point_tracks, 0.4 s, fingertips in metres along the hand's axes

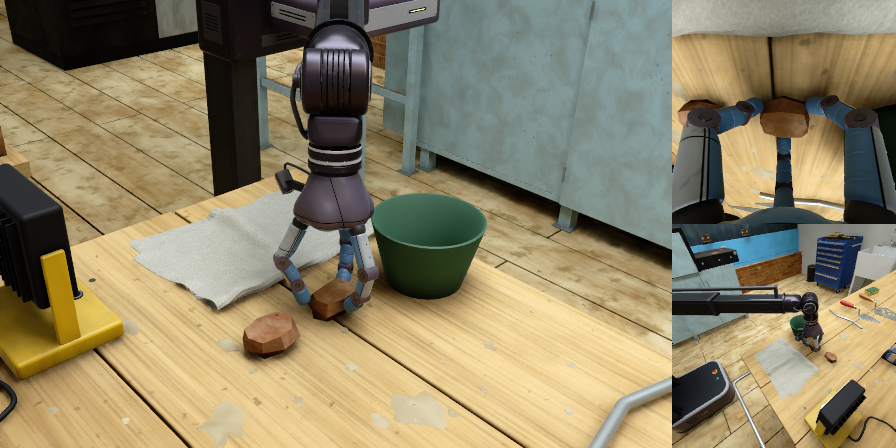R -4 80 880, -2 94 34, 98 -6 20, 51, tips 0 -34 146, 30 18 146, -27 15 145. Camera 1369, 1 -87 -49
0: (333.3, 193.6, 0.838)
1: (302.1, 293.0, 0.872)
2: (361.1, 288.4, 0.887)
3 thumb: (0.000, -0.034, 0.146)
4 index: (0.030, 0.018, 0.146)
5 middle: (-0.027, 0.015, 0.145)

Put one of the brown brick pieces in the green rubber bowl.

0: (333.2, 191.7, 0.843)
1: (309.8, 287.7, 0.886)
2: (353.8, 283.7, 0.896)
3 thumb: (0.000, -0.028, 0.145)
4 index: (0.024, 0.012, 0.144)
5 middle: (-0.023, 0.013, 0.144)
